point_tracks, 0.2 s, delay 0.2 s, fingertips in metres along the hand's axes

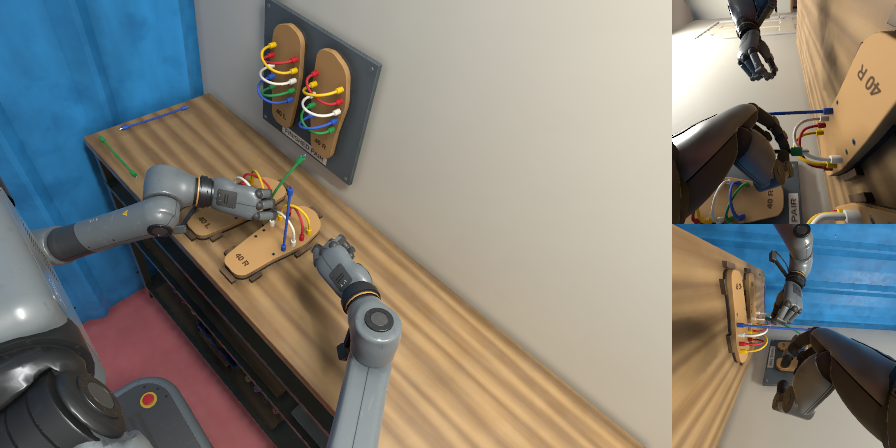R 14 61 805, 23 -26 94, -76 -65 0, 8, tips 17 29 108, 25 64 109, 6 44 75, -13 40 67. L -146 -42 901, 52 -9 85, -83 -28 48, 0, tips 18 -37 108, 24 -51 109, 6 -46 61, -14 -44 55. Base. Camera 779, 15 -64 -75
0: (327.4, 277.5, 0.692)
1: (347.7, 258.5, 0.805)
2: (336.7, 249.3, 0.805)
3 thumb: (0.017, 0.029, 0.108)
4 index: (0.025, 0.064, 0.109)
5 middle: (0.006, 0.044, 0.075)
6 ring: (-0.013, 0.040, 0.067)
10: (229.2, 207.0, 0.799)
11: (265.8, 202.8, 0.906)
12: (272.6, 205.1, 0.896)
13 thumb: (0.018, -0.037, 0.108)
14 index: (0.024, -0.051, 0.109)
15 middle: (0.006, -0.046, 0.061)
16 ring: (-0.014, -0.044, 0.055)
base: (0.000, 0.000, 0.000)

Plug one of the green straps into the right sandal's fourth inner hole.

0: (327.4, 277.5, 0.692)
1: (347.7, 258.6, 0.805)
2: (336.6, 249.2, 0.805)
3 thumb: (0.017, 0.028, 0.108)
4 index: (0.026, 0.064, 0.109)
10: (229.1, 206.8, 0.799)
11: (265.7, 202.7, 0.906)
12: (272.6, 205.0, 0.896)
13 thumb: (0.019, -0.052, 0.101)
14 index: (0.023, -0.038, 0.100)
15 middle: (0.006, -0.045, 0.062)
16 ring: (-0.014, -0.044, 0.056)
